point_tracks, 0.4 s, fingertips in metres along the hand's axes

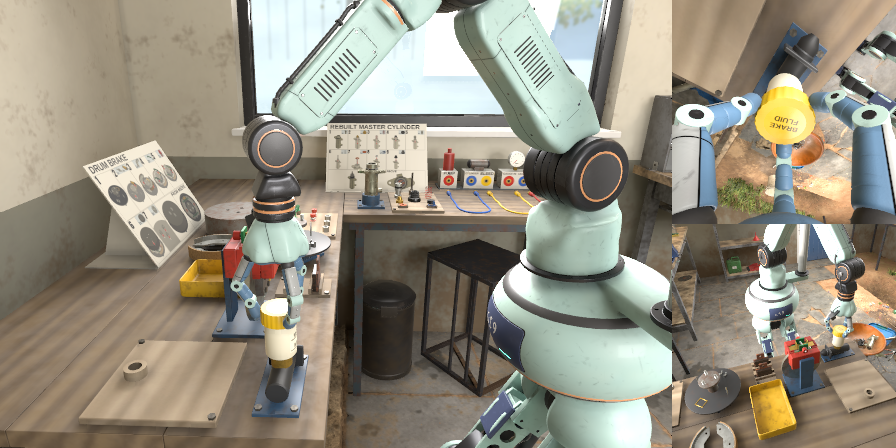R -88 131 701, 0 95 32, 100 -1 2, 52, tips 0 -33 146, 30 18 146, -30 17 146. Base. Camera 486, 0 -95 -32
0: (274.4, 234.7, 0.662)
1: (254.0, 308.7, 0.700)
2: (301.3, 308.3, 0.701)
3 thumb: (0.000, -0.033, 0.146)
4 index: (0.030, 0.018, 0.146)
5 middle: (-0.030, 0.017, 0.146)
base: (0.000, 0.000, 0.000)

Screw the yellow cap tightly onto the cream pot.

0: (274.8, 235.8, 0.664)
1: (262.8, 304.8, 0.715)
2: (293.5, 313.9, 0.689)
3 thumb: (0.000, -0.021, 0.142)
4 index: (0.013, 0.009, 0.141)
5 middle: (-0.014, 0.009, 0.140)
